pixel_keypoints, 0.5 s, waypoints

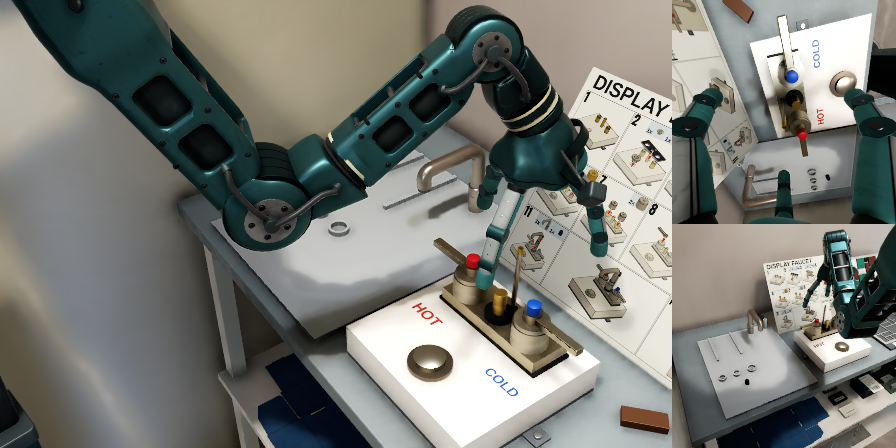R 213 17 846, 1 80 60, -99 -9 13, 148, tips 0 -85 152, 72 42 153, -73 42 153. Base. Camera 693, -4 -80 -59

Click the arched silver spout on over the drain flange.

R698395509740535516633457555t500516500i486492500m514492500 B500500500
